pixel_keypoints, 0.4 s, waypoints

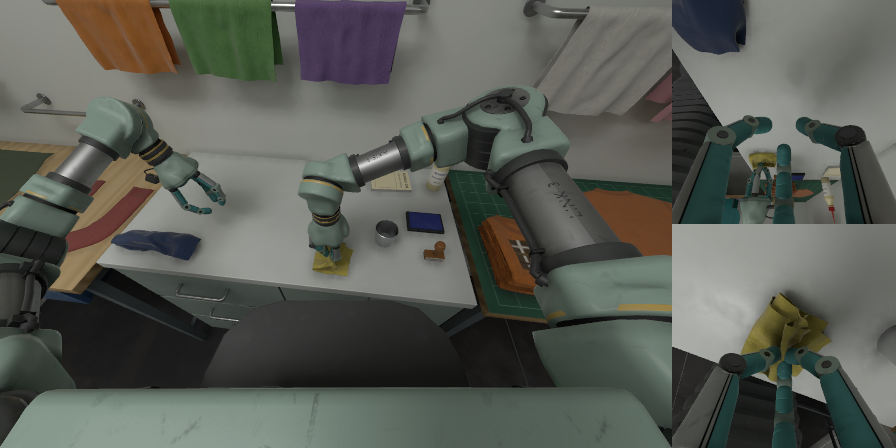R -12 77 591, 5 62 78, 99 5 -11, 0, tips 0 -11 147, 6 4 146, -5 4 146. L -334 -59 610, 38 60 70, -37 -60 71, 32, tips 0 24 147, 21 -12 147, -21 -12 147. Base. Head 0 52. Camera 973, 0 -62 -79

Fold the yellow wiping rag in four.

R492507525490546522501547521t500517490i480488485m520488485 L339416500378458505377475495t500500500i500501500m500501500 B500500500
